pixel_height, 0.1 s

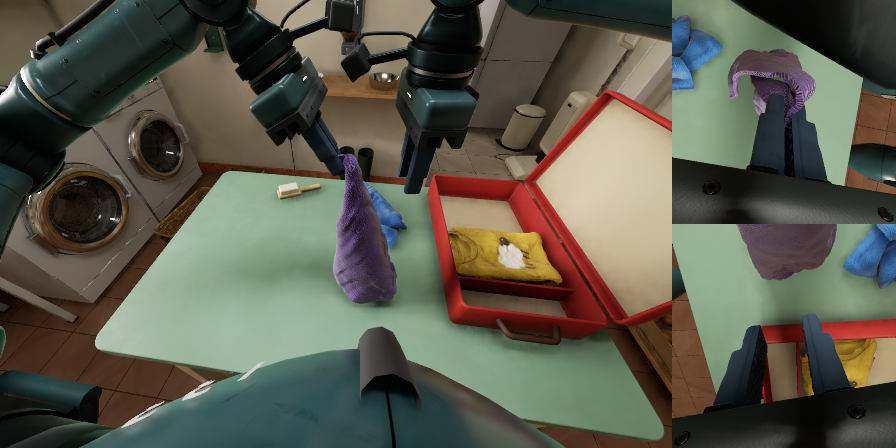R 102 205 290, -1 100 0, -3 -1 100, 28. L 0 190 300, 52 85 -7, -15 0 -99, 3. Base. Head 9 46. Camera 507, 0 72 70, 100 0 0

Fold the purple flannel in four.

R409176302500500500500 L335162317500500500498
